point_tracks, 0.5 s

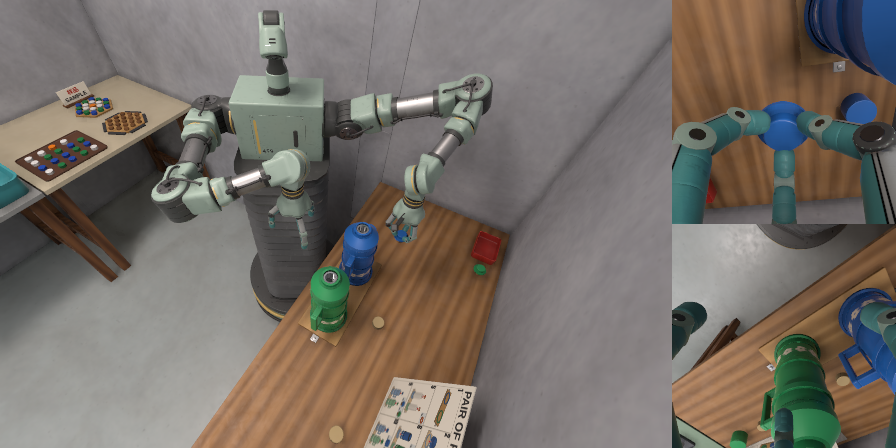R -121 9 926, -5 63 78, 99 11 -3, 127, tips 0 -72 147, 62 35 147, -62 36 147. L 216 30 1003, -4 63 77, -99 -13 5, 25, tips 0 20 146, 18 -10 146, -19 -11 146. Base. Camera 1025, 4 -63 -78
0: (292.7, 198.7, 0.832)
1: (271.1, 223.3, 0.928)
2: (319.1, 228.7, 0.924)
3: (0.000, -0.072, 0.147)
4: (0.062, 0.035, 0.147)
5: (-0.062, 0.036, 0.147)
10: (409.3, 207.6, 0.911)
11: (394.0, 231.3, 1.005)
12: (407.9, 233.1, 1.002)
13: (0.000, 0.020, 0.146)
14: (0.018, -0.010, 0.146)
15: (-0.019, -0.011, 0.146)
base: (0.000, 0.000, 0.000)

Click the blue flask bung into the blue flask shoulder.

0: (292.6, 198.7, 0.832)
1: (271.0, 223.4, 0.928)
2: (319.1, 228.7, 0.923)
3: (0.000, -0.071, 0.147)
4: (0.061, 0.035, 0.147)
10: (385.6, 185.1, 0.826)
11: (373.7, 213.4, 0.920)
12: (383.8, 214.8, 0.919)
13: (0.000, 0.009, 0.142)
14: (0.007, -0.003, 0.141)
15: (-0.007, -0.002, 0.140)
